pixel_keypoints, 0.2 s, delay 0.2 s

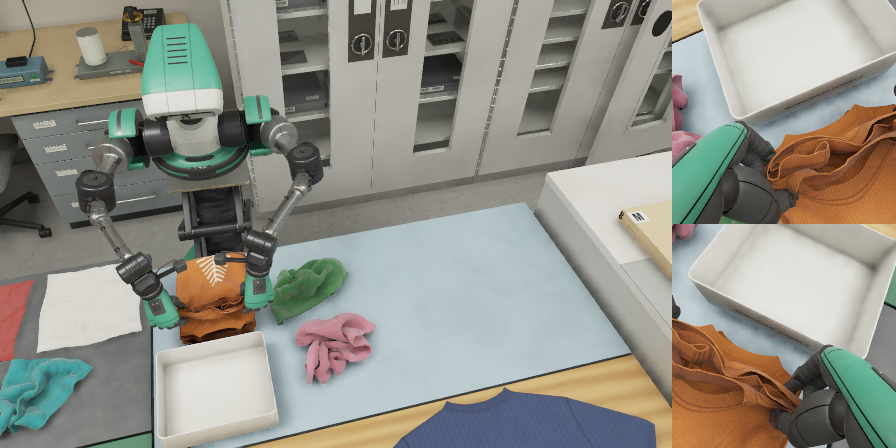R -397 234 1442, 18 19 97, 24 94 -23, 0, tips 16 39 124, 16 57 125, 7 45 63, -10 43 56, -22 41 51. L -249 208 1470, -41 31 86, -24 -94 23, 0, tips 15 -38 123, 16 -57 124, 7 -45 63, -10 -43 56, -22 -42 51. Base. Camera 2077, -1 -70 -71

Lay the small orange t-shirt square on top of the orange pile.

R327631498347628499349639499t502519492i503481492m500500500r500500500l501500500 L418601500405610500406621500t502484494i502516493m500500500r500500500l500500500 B500500500
